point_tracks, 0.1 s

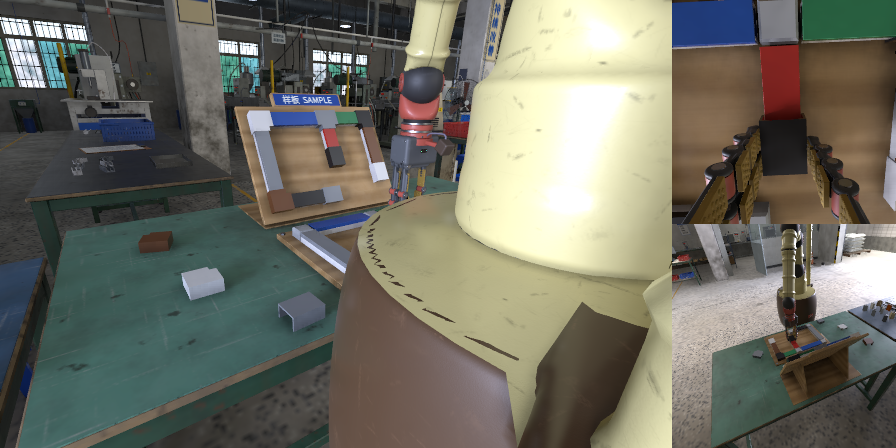R 160 -15 747, -2 94 35, 83 -18 52, 41. Base. Camera 307, 2 -93 -36
0: (411.9, 162.7, 0.705)
1: (396.2, 218.6, 0.731)
2: (416.0, 214.0, 0.764)
base: (0.000, 0.000, 0.000)

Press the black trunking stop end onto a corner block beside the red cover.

0: (411.9, 162.9, 0.705)
1: (397.8, 218.5, 0.734)
2: (414.6, 214.6, 0.761)
